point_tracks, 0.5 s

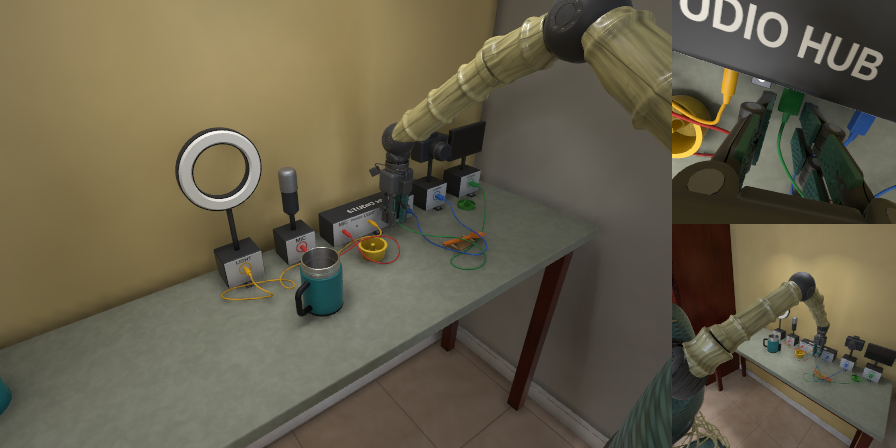R 169 -23 1140, 3 86 51, 83 -31 47, 29. Base. Camera 624, -4 -86 -51
0: (395.2, 177.3, 1.079)
1: (386.6, 217.7, 1.128)
2: (399.3, 212.8, 1.151)
base: (0.000, 0.000, 0.000)

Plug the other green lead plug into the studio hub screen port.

0: (396.6, 173.6, 1.069)
1: (387.0, 214.8, 1.117)
2: (401.4, 209.2, 1.143)
